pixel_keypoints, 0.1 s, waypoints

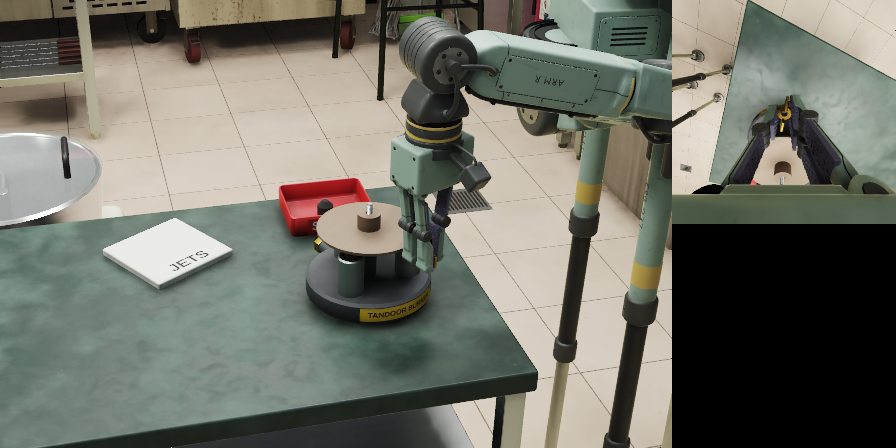R 108 30 1336, -1 87 49, -80 29 -53, 14. Base. Camera 803, 0 -87 -49

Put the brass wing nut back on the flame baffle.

R552314525552445523547456525 B500500500
